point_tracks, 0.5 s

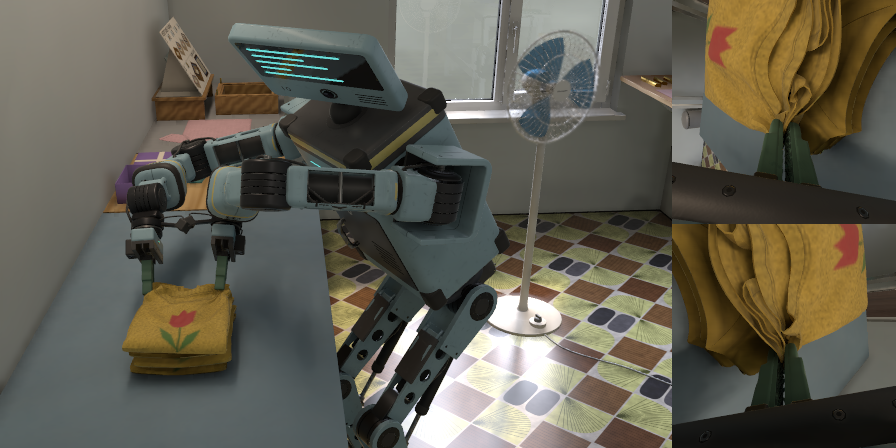R -399 141 1590, 10 93 -34, 3 -35 -94, 4. L -249 132 1605, -4 93 -37, -7 37 93, 5. Base. Camera 853, 0 -92 -40
0: (146.7, 236.0, 1.631)
1: (148.3, 290.5, 1.601)
2: (146.0, 287.6, 1.579)
10: (224.5, 232.6, 1.650)
11: (219.6, 286.3, 1.617)
12: (218.7, 283.0, 1.594)
base: (0.000, 0.000, 0.000)

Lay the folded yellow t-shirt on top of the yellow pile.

0: (146.8, 236.3, 1.633)
1: (148.3, 290.5, 1.601)
2: (146.4, 288.0, 1.582)
10: (224.7, 233.0, 1.651)
11: (219.6, 286.4, 1.616)
12: (218.9, 283.7, 1.598)
